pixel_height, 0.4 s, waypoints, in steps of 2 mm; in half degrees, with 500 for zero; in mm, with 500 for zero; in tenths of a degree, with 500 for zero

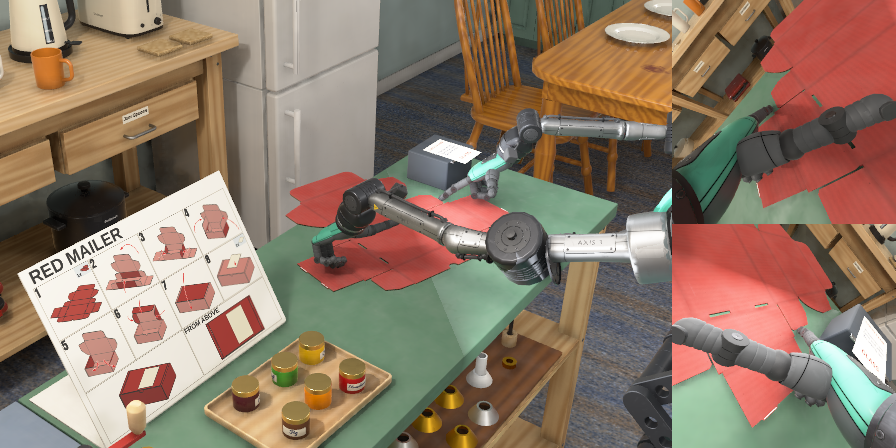R 354 988 1770, 16 98 -7, -91 18 38, 74, tips 122 1 32, 27 147 92, 5 33 82, -9 30 78, -19 32 73. L 29 985 1495, 10 99 -13, 62 -16 -77, 72, tips 122 -1 31, 27 -143 98, 6 -33 83, -9 -30 78, -19 -32 73. Base. Camera 1805, 1 50 86, 100 -1 0

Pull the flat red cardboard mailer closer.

R485208407500500500497t500500500i500494508m500500500r500500500l501500500 L344272409499500499502t500500500i499496495m500500500r500500500l502500500
